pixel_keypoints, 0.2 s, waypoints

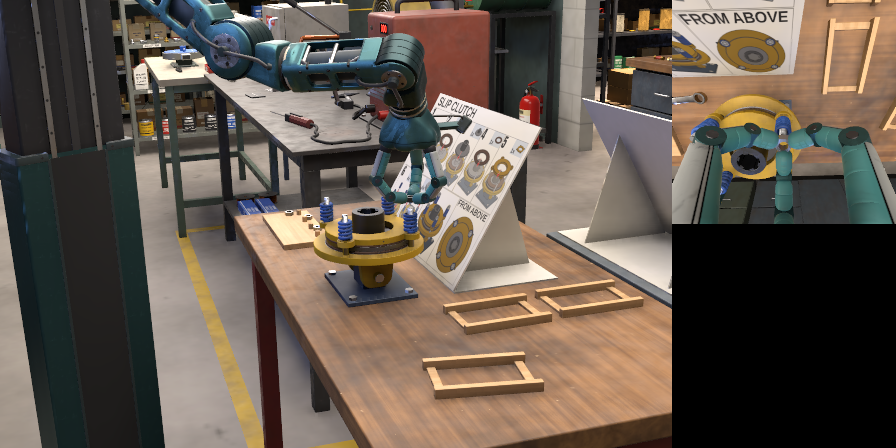R 120 -34 1367, 4 96 29, -27 29 -92, 13, tips 0 -16 136, 13 7 136, -12 7 136. Base. Camera 529, -4 -96 -29

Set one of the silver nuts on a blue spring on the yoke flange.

R572366503574473498571478507t500502499i496496497m504496497
